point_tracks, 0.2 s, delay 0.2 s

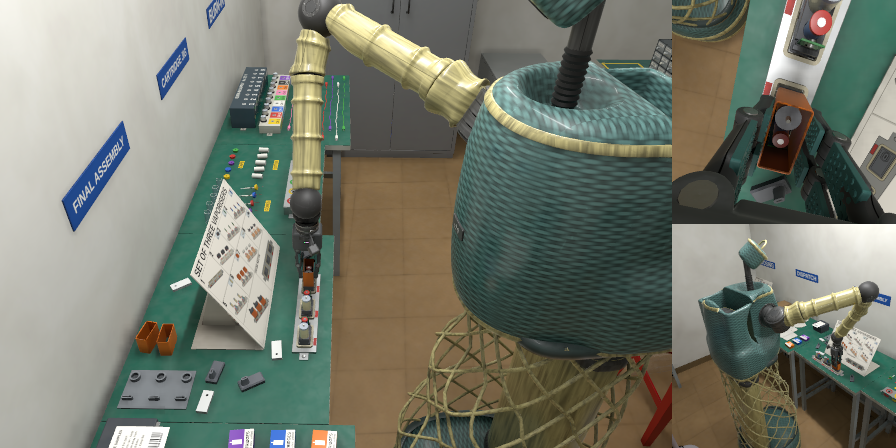R -79 127 1537, 0 80 60, -100 -1 1, 29. Base. Camera 1104, 0 -80 -60
0: (306.4, 234.5, 1.464)
1: (316.1, 267.1, 1.537)
2: (299.1, 266.9, 1.537)
base: (0.000, 0.000, 0.000)

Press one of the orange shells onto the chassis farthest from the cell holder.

0: (306.7, 238.9, 1.474)
1: (314.1, 271.2, 1.546)
2: (301.5, 271.0, 1.546)
